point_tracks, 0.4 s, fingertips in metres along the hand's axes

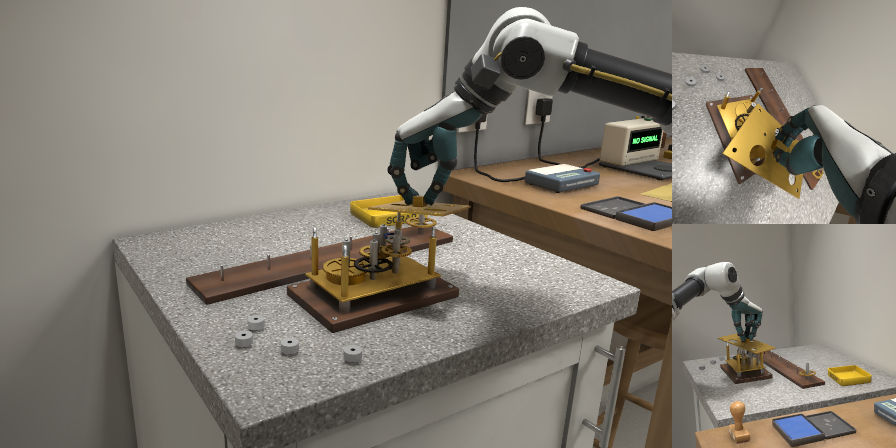R 115 -39 794, 0 95 33, -91 -14 39, 9, tips 15 38 123, 23 61 125, 6 61 125, -10 43 55, -22 42 51. Base. Camera 1227, 0 -95 -32
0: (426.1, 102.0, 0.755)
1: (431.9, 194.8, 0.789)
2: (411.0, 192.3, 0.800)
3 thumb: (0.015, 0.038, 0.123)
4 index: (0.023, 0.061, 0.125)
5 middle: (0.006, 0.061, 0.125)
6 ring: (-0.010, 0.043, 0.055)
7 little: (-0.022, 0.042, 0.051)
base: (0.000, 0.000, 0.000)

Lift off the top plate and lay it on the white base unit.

0: (452.0, 99.4, 0.769)
1: (453.6, 189.8, 0.806)
2: (438.6, 189.4, 0.808)
3 thumb: (0.018, 0.057, 0.115)
4 index: (0.022, 0.051, 0.121)
5 middle: (0.006, 0.050, 0.119)
6 ring: (-0.011, 0.044, 0.055)
